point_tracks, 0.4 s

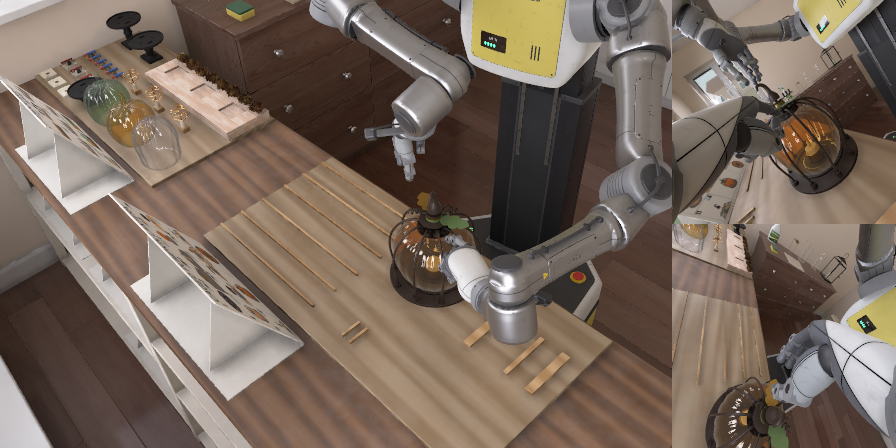R 140 -113 1305, 11 73 67, -6 -67 74, 34, tips 15 26 134, 25 76 135, 7 76 135, -11 44 71. L 236 97 1304, -14 24 96, 37 91 -18, 0, tips 27 -85 102, 31 -119 131, 5 -44 71, -11 -41 63. Base. Camera 1903, -10 -72 -69
0: (403.2, 114.7, 1.224)
1: (407.8, 174.3, 1.285)
2: (404.1, 157.7, 1.325)
3: (0.015, 0.026, 0.134)
4: (0.025, 0.076, 0.135)
5: (0.007, 0.076, 0.135)
6: (-0.011, 0.044, 0.071)
10: (475.5, 260.7, 1.189)
11: (456.9, 276.8, 1.302)
12: (452.8, 267.4, 1.306)
13: (0.027, -0.085, 0.102)
14: (0.031, -0.119, 0.131)
15: (0.005, -0.044, 0.071)
16: (-0.011, -0.041, 0.063)
base: (0.000, 0.000, 0.000)

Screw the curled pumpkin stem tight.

0: (428.4, 123.5, 1.198)
1: (437.3, 181.9, 1.263)
2: (420.3, 167.3, 1.299)
3: (0.015, 0.025, 0.134)
10: (475.4, 260.5, 1.189)
11: (456.8, 276.7, 1.302)
12: (452.7, 267.3, 1.306)
13: (0.027, -0.085, 0.103)
15: (0.006, -0.043, 0.069)
